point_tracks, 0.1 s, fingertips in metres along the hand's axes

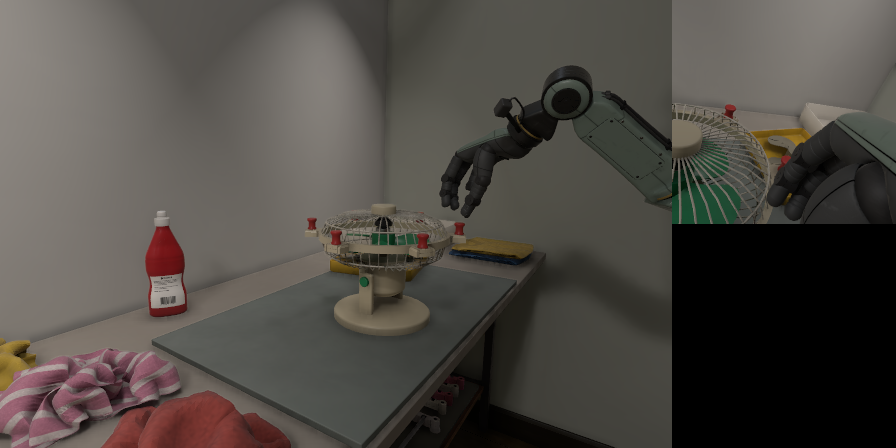R 243 -41 803, -32 92 21, -30 -31 90, 32, tips 18 28 150, 31 79 150, 8 79 150, -13 48 80. Base. Camera 347, 0 -98 -17
0: (481.4, 143.7, 0.778)
1: (465.2, 205.8, 0.780)
2: (450.2, 198.8, 0.827)
3 thumb: (0.018, 0.028, 0.150)
4 index: (0.031, 0.079, 0.150)
5 middle: (0.008, 0.079, 0.150)
6 ring: (-0.013, 0.048, 0.080)
base: (0.000, 0.000, 0.000)

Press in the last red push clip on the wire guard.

0: (482.4, 142.7, 0.777)
1: (465.4, 204.4, 0.782)
2: (451.7, 198.0, 0.824)
3 thumb: (0.019, 0.033, 0.149)
4 index: (0.031, 0.078, 0.150)
5 middle: (0.009, 0.079, 0.150)
6 ring: (-0.014, 0.049, 0.080)
